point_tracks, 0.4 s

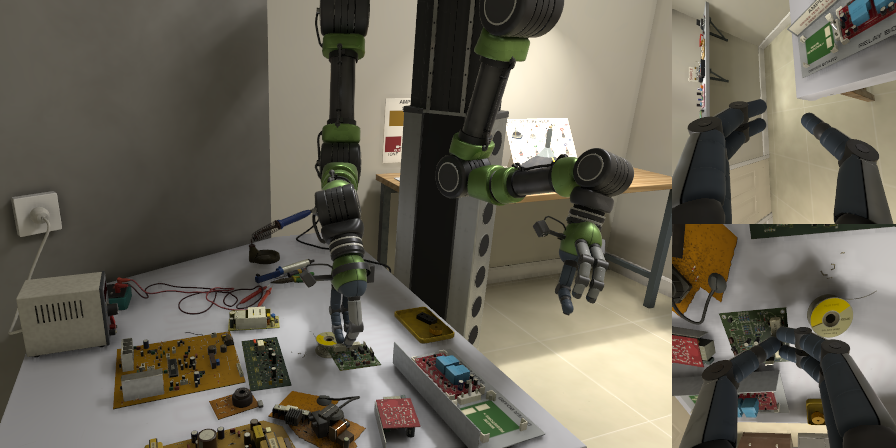R 19 202 923, -3 97 23, -31 -23 92, 0, tips 0 -13 142, 12 1 144, -12 1 143. L 395 123 846, -31 79 -54, -10 53 84, 38, tips 0 28 145, 12 -27 146, -12 -27 146. Base. Camera 543, 2 -95 -31
0: (347.8, 272.1, 0.895)
1: (347.2, 338.1, 0.914)
2: (343.5, 333.3, 0.932)
3: (0.000, -0.013, 0.142)
4: (0.012, 0.001, 0.144)
5: (-0.012, 0.001, 0.143)
10: (579.1, 239.2, 0.910)
11: (566.8, 304.9, 0.870)
12: (584.0, 290.3, 0.822)
13: (0.000, 0.028, 0.145)
14: (0.012, -0.027, 0.146)
15: (-0.012, -0.027, 0.146)
base: (0.000, 0.000, 0.000)

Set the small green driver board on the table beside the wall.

0: (334.3, 243.5, 0.993)
1: (334.3, 306.7, 0.976)
2: (329.8, 305.7, 0.994)
3: (0.000, -0.004, 0.138)
4: (0.012, -0.006, 0.140)
5: (-0.012, -0.005, 0.140)
10: (578.7, 238.8, 0.911)
11: (566.5, 304.5, 0.871)
12: (583.7, 289.9, 0.822)
13: (0.000, 0.027, 0.145)
